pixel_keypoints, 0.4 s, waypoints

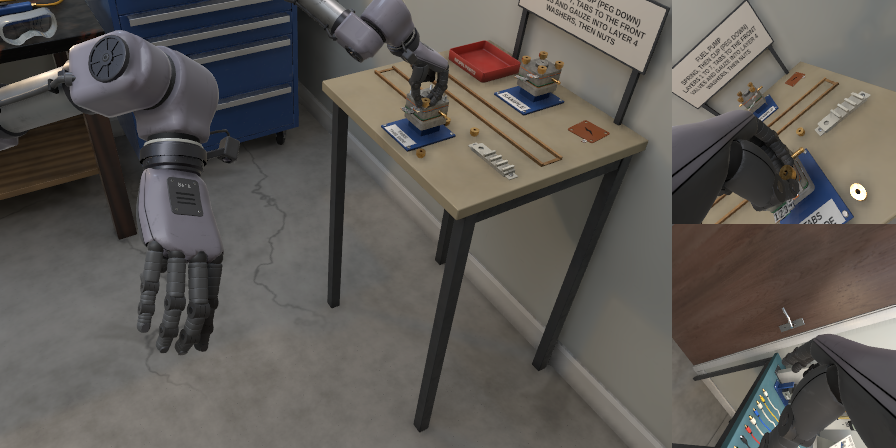R -172 85 660, -38 87 31, 56 49 -67, 96, tips 15 -12 123, 26 105 124, 5 106 125, -16 106 122, -40 102 103. L 190 -264 1354, -3 75 67, -91 26 -33, 15, tips 15 -32 124, 22 -62 125, 5 -61 126, -11 -40 66, -27 -38 60. Base. Camera 797, 3 -75 -66

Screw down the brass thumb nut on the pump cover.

R371468500t500500500 L594234500583312506592314494t503473489i499514495m500513493r500500497l500500498 B500500500
